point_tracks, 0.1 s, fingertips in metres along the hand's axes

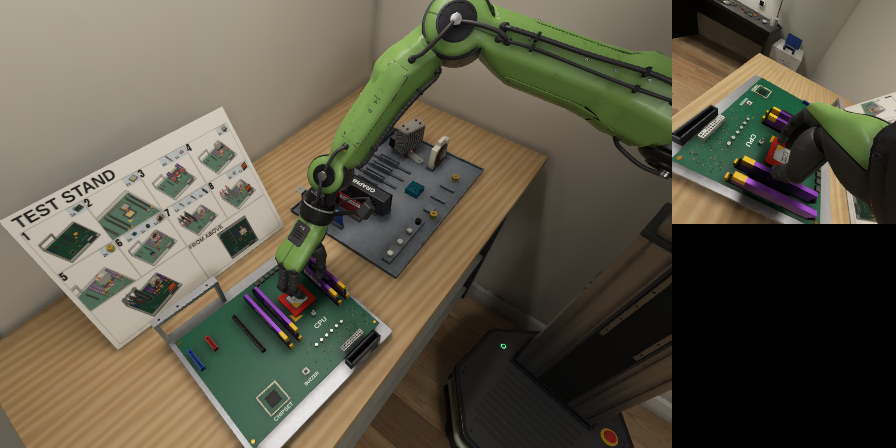R -52 113 748, 10 69 71, -72 55 -43, 35, tips 15 23 124, 24 72 125, 7 72 125, -10 40 66. Base. Camera 730, 0 -63 -78
0: (297.1, 240.7, 0.662)
1: (318.3, 273.2, 0.760)
2: (297.1, 290.6, 0.737)
3 thumb: (0.015, 0.023, 0.124)
4 index: (0.024, 0.072, 0.125)
5 middle: (0.007, 0.072, 0.125)
6 ring: (-0.010, 0.040, 0.066)
base: (0.000, 0.000, 0.000)

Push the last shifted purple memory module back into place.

0: (296.3, 239.1, 0.663)
1: (318.1, 272.5, 0.759)
2: (297.0, 289.7, 0.736)
3 thumb: (0.014, 0.023, 0.125)
5 middle: (0.006, 0.072, 0.125)
